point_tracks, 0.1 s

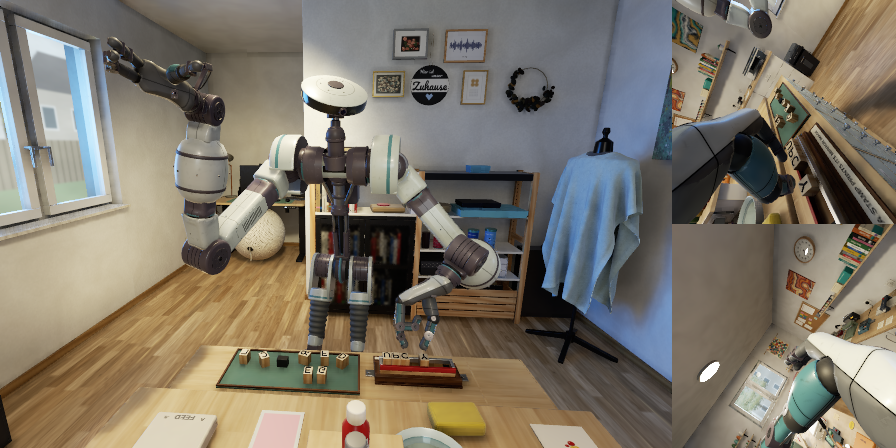R -351 -325 668, 47 4 -88, -88 -2 -47, 119, tips 21 -14 152, 30 130 154, 6 130 155. L 192 288 834, -10 97 -23, 99 8 -8, 12, tips 21 -35 153, 23 -81 155, 9 -55 91. Base. Camera 546, 1 -97 -22
0: (155.9, 78.3, 0.774)
1: (194.5, 66.1, 0.701)
2: (114.4, 48.6, 0.635)
3: (0.021, -0.014, 0.152)
4: (0.030, 0.130, 0.154)
5: (0.006, 0.130, 0.155)
10: (415.2, 290.9, 0.861)
11: (419.7, 341.2, 0.832)
12: (406.4, 339.8, 0.835)
13: (0.021, -0.035, 0.153)
14: (0.023, -0.081, 0.155)
15: (0.009, -0.055, 0.091)
base: (0.000, 0.000, 0.000)

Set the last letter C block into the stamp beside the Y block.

0: (155.5, 78.2, 0.773)
1: (194.1, 66.0, 0.701)
2: (114.0, 48.5, 0.635)
10: (395.2, 289.8, 0.865)
11: (396.0, 339.9, 0.835)
12: (382.7, 337.5, 0.842)
13: (0.022, -0.035, 0.153)
15: (0.009, -0.055, 0.093)
